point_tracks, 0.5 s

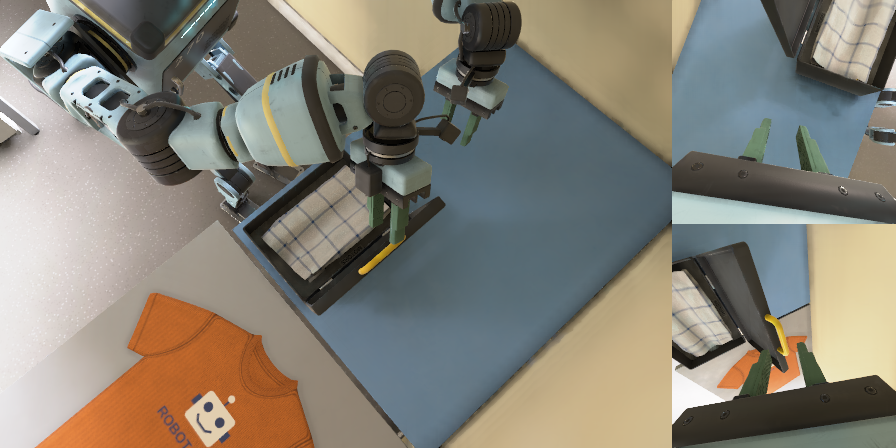R 72 3 724, 3 78 63, 57 50 -65, 36. L 221 -169 936, -7 64 77, -74 -55 39, 36. Base. Camera 1829, -7 -32 -94
0: (388.8, 152.3, 0.649)
1: (373.2, 215.2, 0.743)
2: (398.4, 235.2, 0.706)
10: (473.0, 75.2, 0.844)
11: (442.3, 124.1, 0.947)
12: (467.7, 138.7, 0.925)
base: (0.000, 0.000, 0.000)

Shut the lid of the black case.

0: (388.7, 157.6, 0.654)
1: (373.2, 219.5, 0.747)
2: (398.3, 239.6, 0.711)
10: (473.0, 75.2, 0.844)
11: (442.3, 124.2, 0.947)
12: (467.7, 138.8, 0.925)
